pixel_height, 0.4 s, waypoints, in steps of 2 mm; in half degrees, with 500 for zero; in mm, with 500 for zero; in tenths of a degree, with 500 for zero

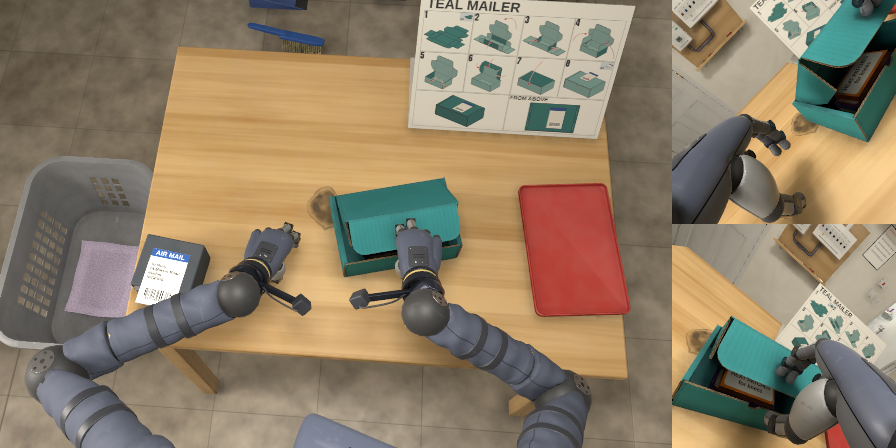R 117 1216 462, 0 96 29, 1 -29 96, 44, tips 15 18 124, 24 76 125, 6 76 125, -10 40 66, -22 39 60. L -107 1268 469, 6 98 17, -32 18 -93, 54, tips 15 -12 124, 24 -81 125, 7 -81 125, -10 -40 66, -22 -39 60. Base. Camera 2124, -1 92 39, 100 1 0

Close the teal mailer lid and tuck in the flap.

R405240471494498499499t500500500i500500500m500501500r500500500l500499500 L284258428500500500501t500499500i500500500m500500500r500500500l500500500 B500500500
